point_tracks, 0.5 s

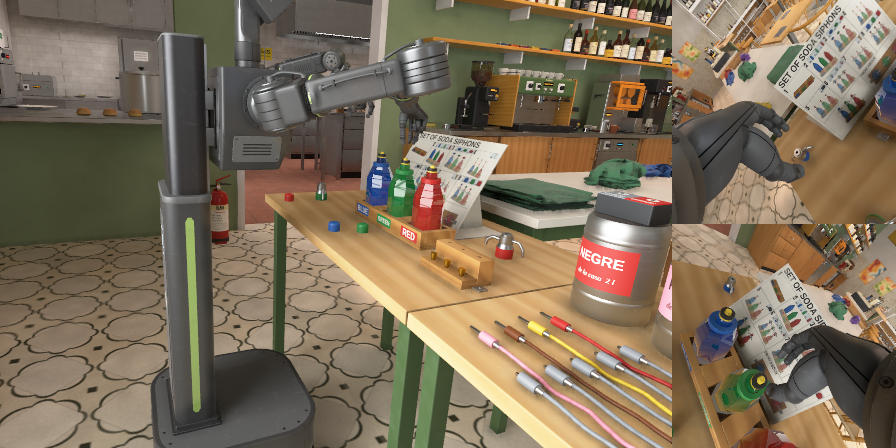R 203 -236 1264, -5 95 30, 59 -21 78, 36, tips 12 15 104, 20 64 105, 5 63 105, -8 33 55, -18 33 48. L 82 -385 1568, -5 96 28, -99 -2 -12, 50, tips 13 -8 105, 20 -70 105, 5 -71 105, -8 -34 55, -18 -33 50. Base. Camera 1123, 5 -96 -28
0: (411.1, 95.4, 1.228)
1: (402.0, 140.1, 1.242)
2: (411.2, 138.8, 1.286)
3: (0.012, 0.015, 0.104)
4: (0.020, 0.064, 0.105)
5: (0.005, 0.063, 0.105)
6: (-0.008, 0.033, 0.055)
7: (-0.018, 0.033, 0.048)
10: (360.7, 77.3, 1.535)
11: (348.5, 112.7, 1.563)
12: (368.1, 113.7, 1.572)
13: (0.013, -0.008, 0.105)
14: (0.020, -0.070, 0.105)
15: (0.005, -0.071, 0.105)
16: (-0.008, -0.034, 0.055)
17: (-0.018, -0.033, 0.050)
base: (0.000, 0.000, 0.000)

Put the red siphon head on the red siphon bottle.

0: (416.9, 88.9, 1.213)
1: (405.2, 134.4, 1.218)
2: (419.1, 133.0, 1.278)
3: (0.012, 0.003, 0.104)
4: (0.020, 0.076, 0.105)
5: (0.005, 0.075, 0.105)
7: (-0.017, 0.033, 0.050)
10: (360.6, 77.4, 1.535)
11: (348.5, 112.8, 1.564)
12: (368.1, 113.8, 1.572)
13: (0.012, -0.009, 0.105)
14: (0.020, -0.071, 0.105)
15: (0.006, -0.070, 0.106)
17: (-0.017, -0.032, 0.049)
